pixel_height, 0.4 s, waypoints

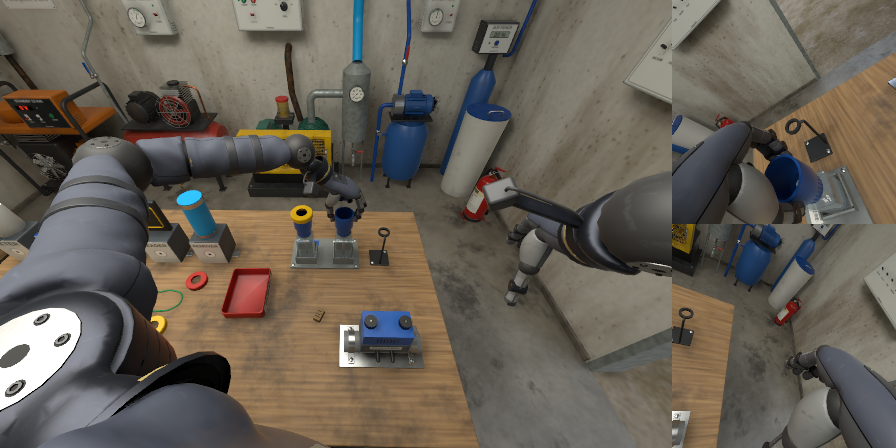R 271 323 221, 0 100 0, 47 0 88, 96, tips 15 -12 123, 21 106 124, 4 106 125, -13 107 122, -28 104 102. L 23 483 491, -1 100 0, -99 0 -14, 44, tips 15 -16 124, 24 -75 125, 6 -75 125, -10 -42 56, -22 -41 51. Base. Camera 669, 0 72 69, 100 0 0

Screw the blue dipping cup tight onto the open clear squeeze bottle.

R514265347 L344216186500586500485t501478496i499512498m500510497r500500500l500500500 B500500500
